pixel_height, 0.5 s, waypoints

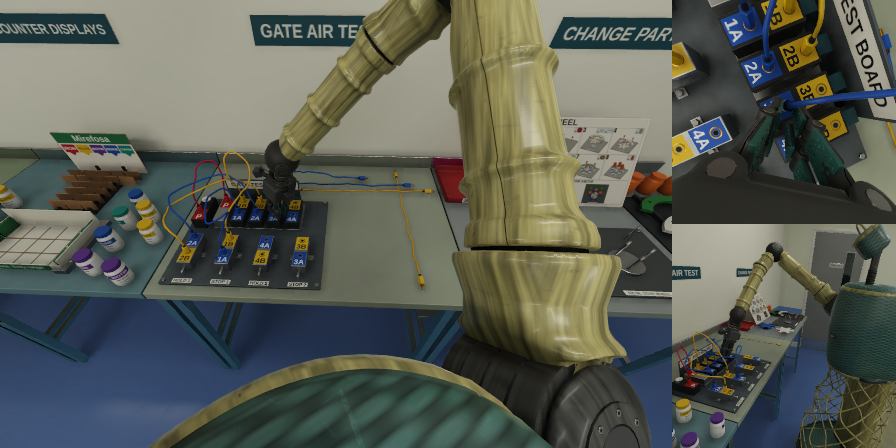R -186 585 627, -24 95 21, 67 0 74, 15. Base. Head -30 46. Camera 671, 0 72 69, 100 0 0

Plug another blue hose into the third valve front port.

R277210074499500500485 B500500500 E501500
